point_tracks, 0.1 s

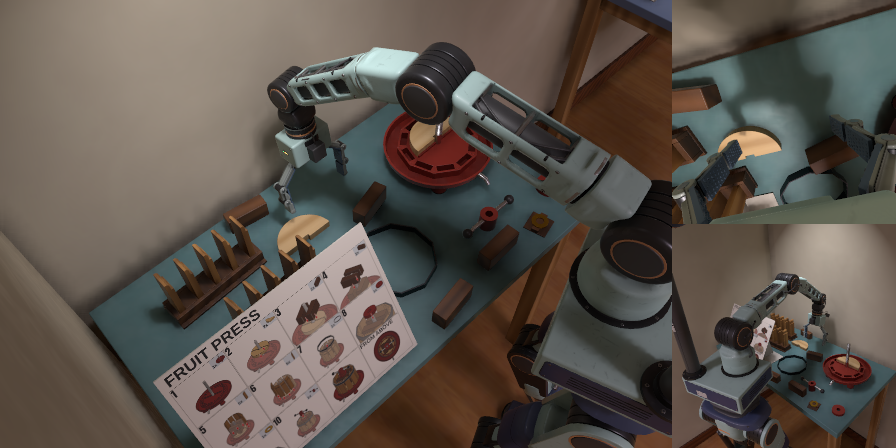R -42 -73 1373, 15 64 75, 74 -57 34, 138. Base. Camera 1919, -7 -57 -82
0: (305.9, 150.7, 1.283)
1: (288.7, 210.5, 1.346)
2: (342.6, 170.8, 1.399)
base: (0.000, 0.000, 0.000)

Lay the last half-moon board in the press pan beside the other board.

0: (292.7, 174.1, 1.259)
1: (275.7, 233.8, 1.322)
2: (330.9, 192.6, 1.377)
